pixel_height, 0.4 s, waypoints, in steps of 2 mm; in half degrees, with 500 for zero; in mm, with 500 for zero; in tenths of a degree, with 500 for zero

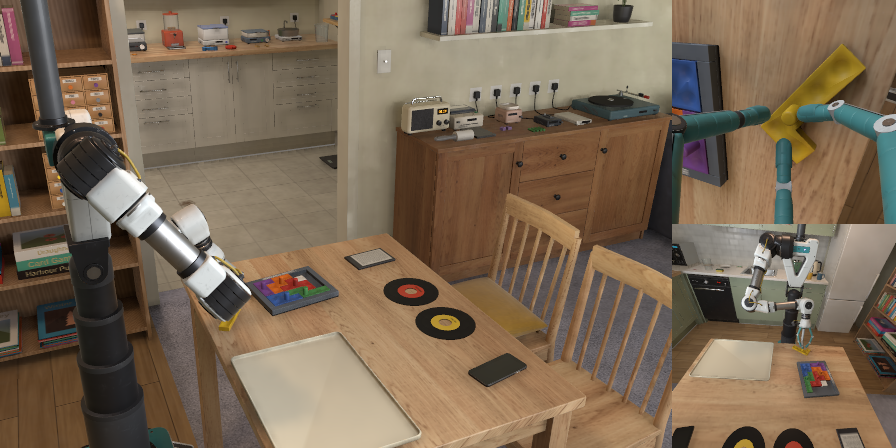R -307 996 1691, 28 94 18, -95 30 -4, 28, tips 0 -21 199, 18 10 199, -17 10 199. Base. Camera 1802, 0 41 91, 100 0 0

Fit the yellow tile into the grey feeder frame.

R230306392500500500501t500500500i499500500m501499500 B500500500
